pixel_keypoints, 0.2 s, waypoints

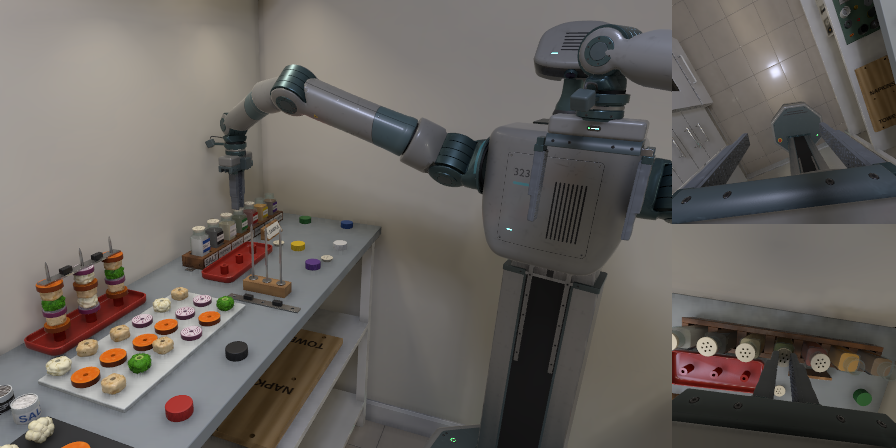R -319 -63 1518, -3 94 33, 35 -30 89, 20. L 392 -4 757, -2 94 33, -80 -21 56, 128. Base. Camera 563, 2 -95 -32

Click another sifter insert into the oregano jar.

R400424504399480504405475504 L753385500692481500790510500 B500500500
